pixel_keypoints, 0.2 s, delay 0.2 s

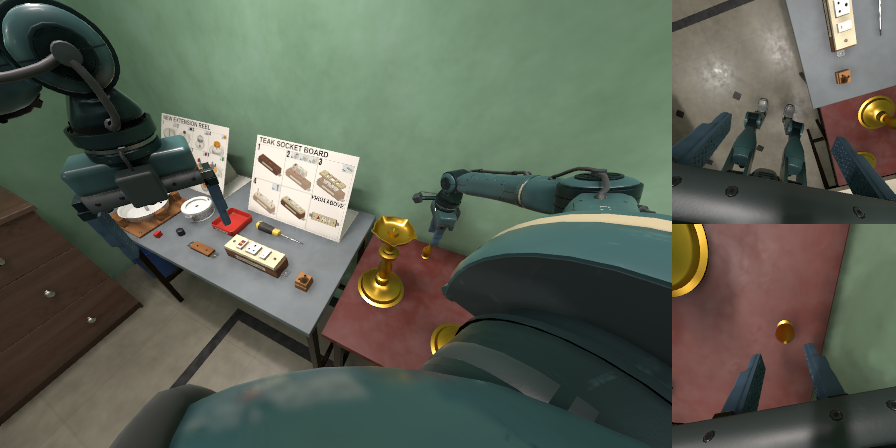R 329 36 775, 0 73 68, 13 -67 73, 44. L -222 10 329, 0 73 68, 84 -37 40, 110. Base. Camera 674, 0 -73 -68

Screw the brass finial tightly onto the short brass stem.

R605483528597533526592513525 L294391500
